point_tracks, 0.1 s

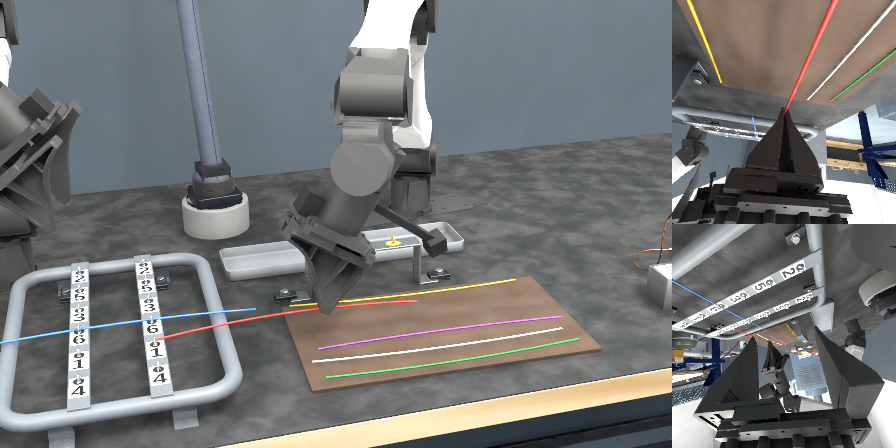R -335 -17 1034, 64 67 37, -4 -45 89, 75. L -9 91 991, -50 84 22, 24 38 -89, 1. Camera 1377, -2 -92 -39
0: (-28.2, 136.6, 0.989)
1: (41.9, 226.9, 0.992)
2: (61.8, 191.5, 1.076)
10: (381.1, 214.2, 0.964)
11: (329.7, 307.5, 0.982)
12: (325.3, 298.8, 1.001)

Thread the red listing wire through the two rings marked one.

10: (373.5, 216.0, 0.962)
11: (321.7, 309.1, 0.980)
12: (317.8, 300.9, 0.998)
